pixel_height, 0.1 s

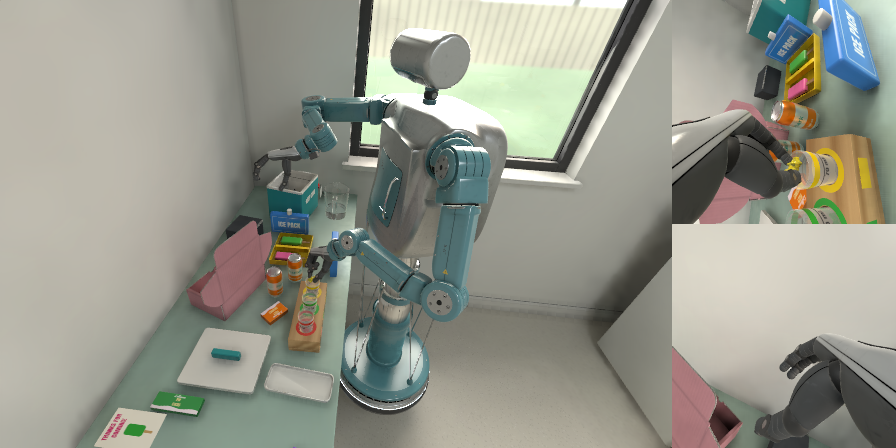R -193 462 890, -36 90 -25, -93 -33 17, 66, tips 15 6 124, 21 88 125, 4 87 126. L -44 714 727, -32 91 -26, 64 1 -77, 2, tips 15 -34 124, 16 -59 126, 7 -43 67. Base. Camera 837, 2 57 82, 100 -4 0

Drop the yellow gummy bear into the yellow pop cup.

R269181375500500500501t500500500i500500500m500500500 L312276122500500500498t499500500i500501500m500500500 B500500500
